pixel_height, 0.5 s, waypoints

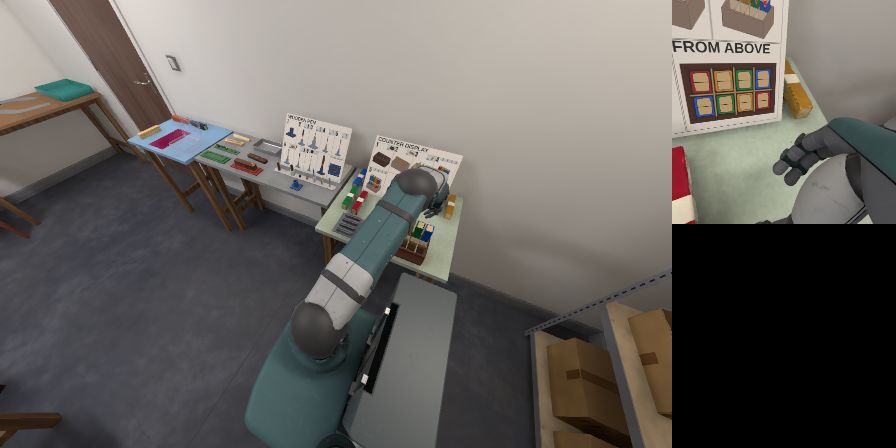R 387 753 683, -34 92 20, 92 28 28, 47, tips 15 16 124, 24 78 125, 6 78 125. Base. Head -64 50. Camera 855, 0 77 64, 100 0 0

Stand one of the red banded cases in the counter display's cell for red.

R421214102500500500501t500500500 B658485386
